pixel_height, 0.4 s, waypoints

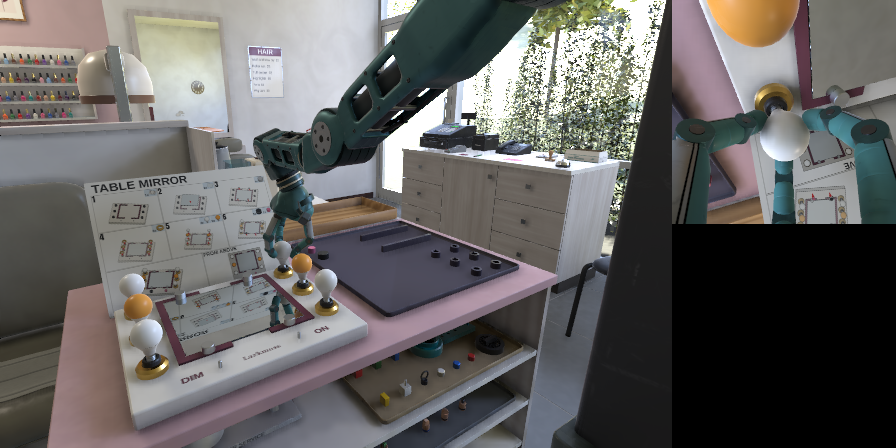R -133 332 846, -26 97 4, -96 -26 12, 37, tips 0 -26 152, 24 14 152, -23 13 153. Base. Camera 427, -1 30 95, 100 2 0

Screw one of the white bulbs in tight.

R281249094499607501486t500510496i484491493m518490492 B500500500
